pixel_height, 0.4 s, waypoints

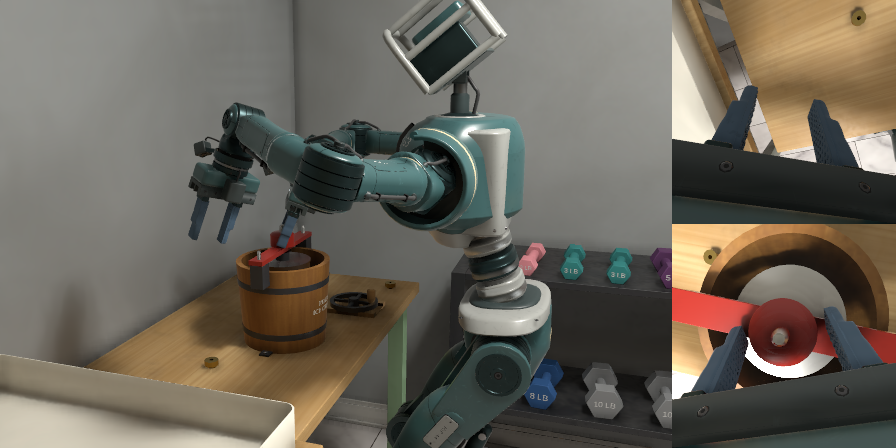R -123 395 1532, -38 92 -4, -6 2 100, 70. L -230 306 1219, -34 94 0, 76 28 58, 47. Base. Camera 634, 0 23 97, 100 1 0

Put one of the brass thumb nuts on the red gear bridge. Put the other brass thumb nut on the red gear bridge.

R295213289500498497478 L208260268503482492500
